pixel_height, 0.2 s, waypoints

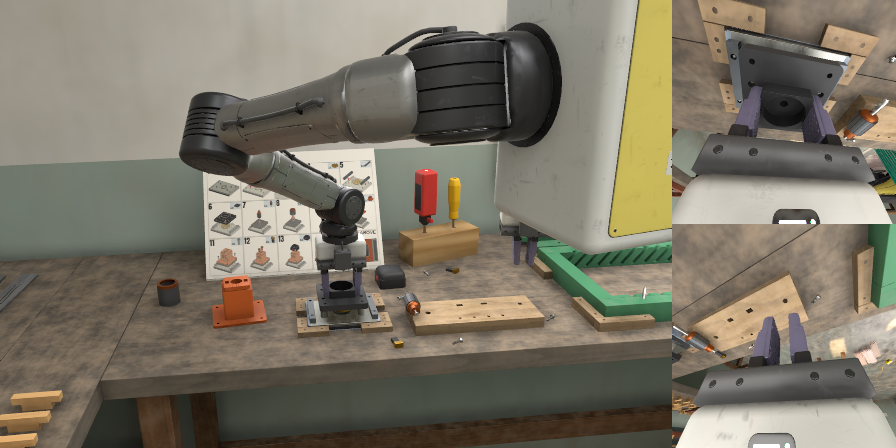R 358 445 1081, 0 100 0, 98 0 -18, 15. L -2 498 1072, 0 100 1, 100 0 10, 50. Base. Camera 564, -1 32 95, 100 2 0

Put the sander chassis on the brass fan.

R522255119500500500500 L340297046498500500491 B500500500
